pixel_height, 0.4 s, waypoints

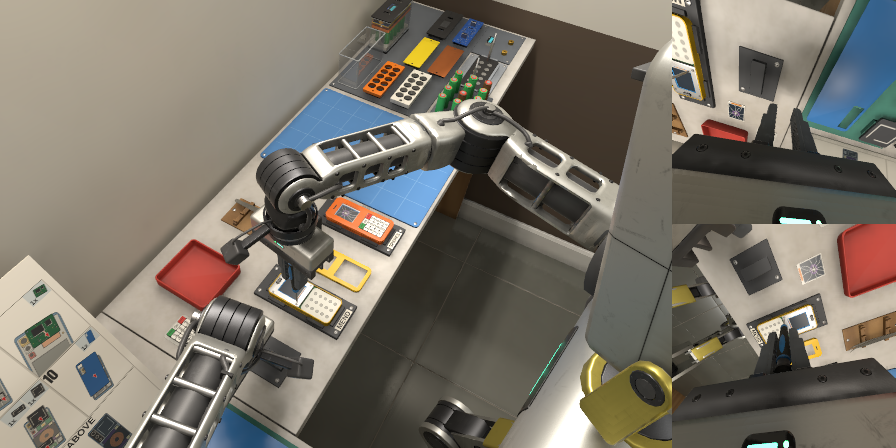R -43 648 401, 0 100 0, -77 0 64, 16. L -118 698 274, -10 98 18, -47 11 -88, 20. Base. Camera 759, 2 79 61, 100 -3 0

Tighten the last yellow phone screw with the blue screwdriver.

R294275111500390500484 L237368061 B500500500
